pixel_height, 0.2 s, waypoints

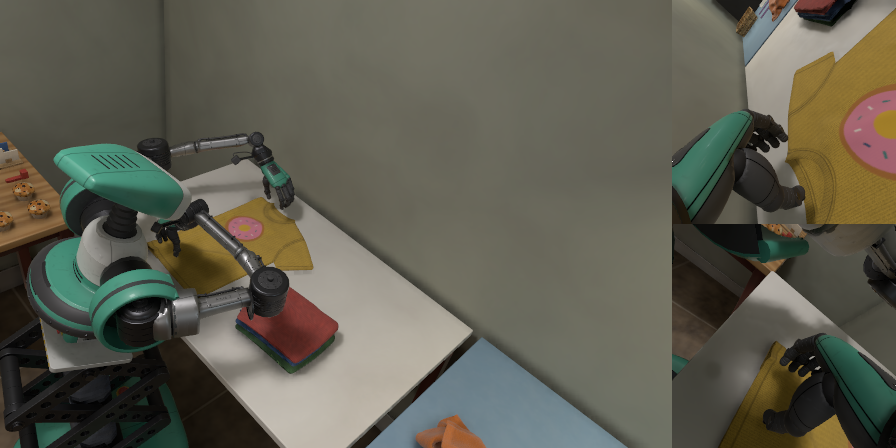R -305 1121 1206, 0 100 -1, -70 1 71, 60, tips 15 9 124, 21 85 125, 4 84 126, -13 85 122, -28 88 109. L -10 1120 1504, 17 99 3, -70 10 71, 61, tips 15 -9 124, 21 -85 125, 4 -84 125, -13 -85 121, -27 -87 109. Base. Camera 1197, 11 61 78, 98 -18 0

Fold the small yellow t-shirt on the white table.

R181265056500500501499t500500500i500500500m501500499r500500500l500500500 L289215062506498506501t500501500i500499500m500500500r500500500 B500500500
